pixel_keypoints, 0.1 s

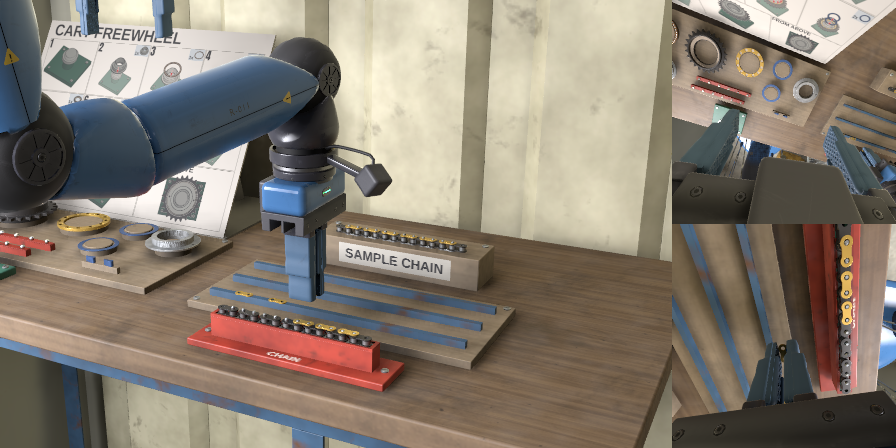R -31 66 981, 1 95 32, -45 29 -85, 8. L -265 -250 1166, 0 95 31, 95 10 -28, 94. Base. Camera 420, 0 -95 -31

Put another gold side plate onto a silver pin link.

R452433458460596458448608461 L283100499330205499251200499
